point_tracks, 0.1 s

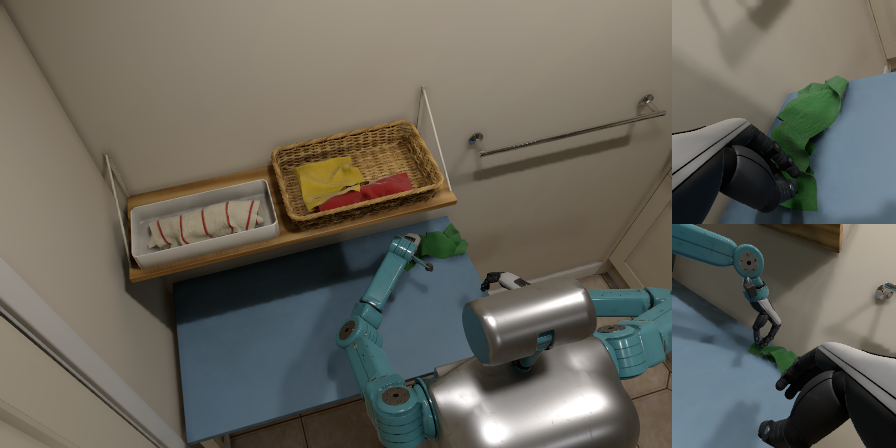R 448 208 1462, -38 48 80, -44 -85 30, 40, tips 15 20 124, 22 74 125, 4 74 126. L 235 109 1610, 4 59 81, -31 78 -55, 0, tips 13 -41 122, 24 -55 126, 3 -56 126. Base. Camera 1386, -3 -61 -79
0: (517.6, 279.1, 1.366)
1: (495.6, 304.4, 1.453)
2: (484.6, 286.0, 1.471)
3: (0.015, 0.020, 0.124)
4: (0.022, 0.074, 0.125)
5: (0.004, 0.074, 0.126)
10: (412.1, 235.9, 1.513)
11: (408.2, 259.8, 1.605)
12: (409.7, 254.7, 1.616)
13: (0.013, -0.041, 0.122)
14: (0.024, -0.055, 0.126)
15: (0.003, -0.056, 0.126)
base: (0.000, 0.000, 0.000)

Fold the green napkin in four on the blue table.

0: (517.6, 279.1, 1.366)
1: (495.6, 304.5, 1.453)
2: (484.6, 286.0, 1.471)
5: (0.004, 0.074, 0.125)
10: (413.1, 234.6, 1.513)
11: (408.2, 260.5, 1.601)
12: (411.8, 252.3, 1.618)
13: (0.013, -0.033, 0.123)
14: (0.023, -0.061, 0.127)
15: (0.003, -0.061, 0.126)
